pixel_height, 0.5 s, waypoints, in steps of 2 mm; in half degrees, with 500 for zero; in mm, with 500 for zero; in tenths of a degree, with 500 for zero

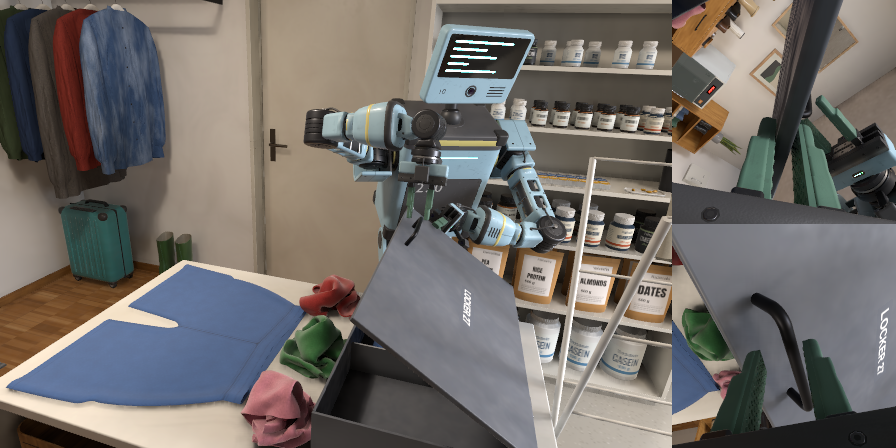R 209 335 994, -7 97 -25, 95 -1 -31, 29. L 280 415 1114, -49 -13 -86, 51 -85 -16, 14. Base. Camera 1467, 1 35 94, 100 -4 0

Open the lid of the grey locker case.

R402191591500500501529 L433227526500501500499 B500500500
